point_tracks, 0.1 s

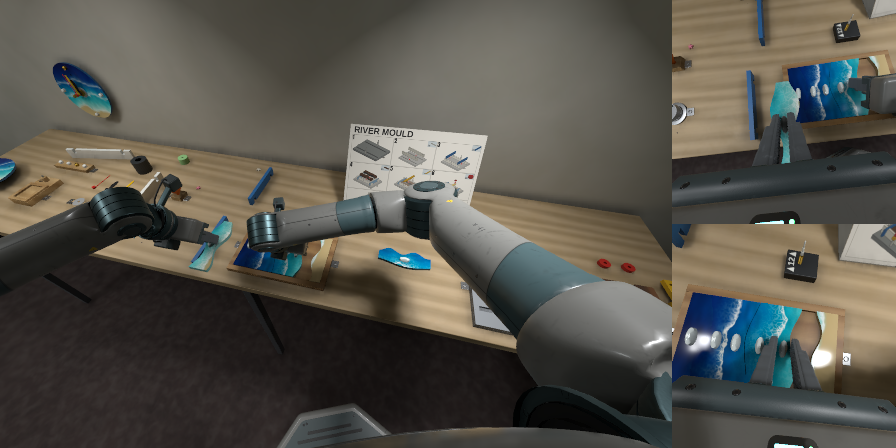R -121 76 807, 11 23 97, 97 17 -15, 22. L -330 38 696, 10 22 97, 98 16 -14, 12. Base. Camera 700, 0 -65 -76
0: (283.8, 241.8, 0.691)
1: (288.8, 246.7, 0.810)
2: (301.9, 249.2, 0.804)
10: (178.2, 228.4, 0.580)
11: (214.7, 238.4, 0.694)
12: (203.5, 236.3, 0.698)
base: (0.000, 0.000, 0.000)

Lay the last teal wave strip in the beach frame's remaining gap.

0: (284.6, 237.2, 0.676)
1: (289.5, 242.9, 0.795)
2: (303.0, 245.4, 0.789)
10: (178.2, 228.4, 0.579)
11: (212.6, 238.0, 0.695)
12: (205.6, 236.7, 0.697)
